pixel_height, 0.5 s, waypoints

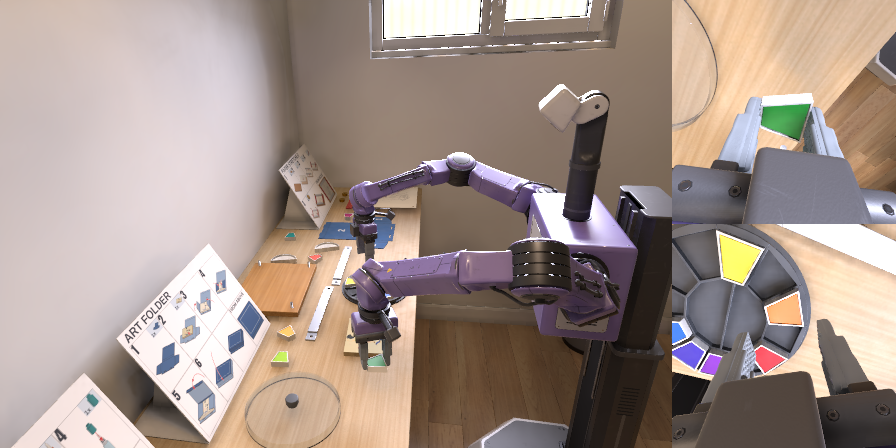R 58 725 1367, 0 100 0, -34 0 94, 60. L 50 715 834, 0 100 0, 98 0 18, 42. Base. Camera 816, -2 41 91, 100 6 0

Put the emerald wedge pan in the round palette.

R364253092 L374359102500500500490 B500500488
